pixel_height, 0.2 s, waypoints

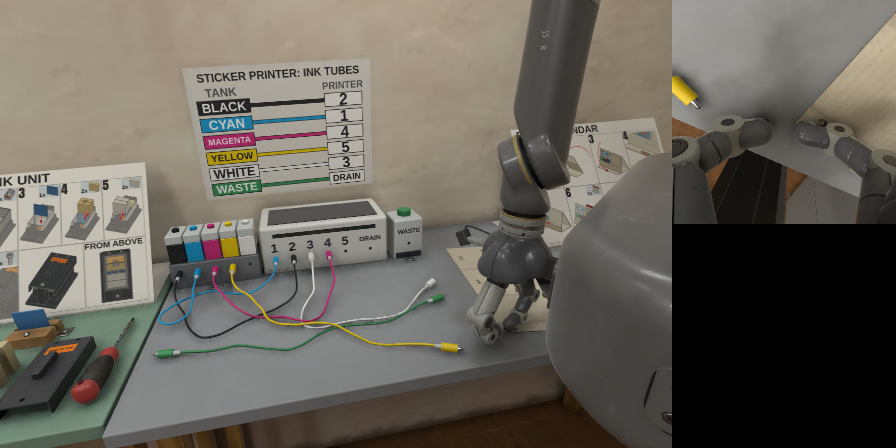R 247 395 491, -7 100 -3, 83 7 56, 19, tips 0 -22 158, 30 125 156, 0 20 160, -30 125 157. Base. Camera 405, -2 36 93, 100 6 0

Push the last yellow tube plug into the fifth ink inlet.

R512332008499492501499t500500500i500498501r500500499 B500500500
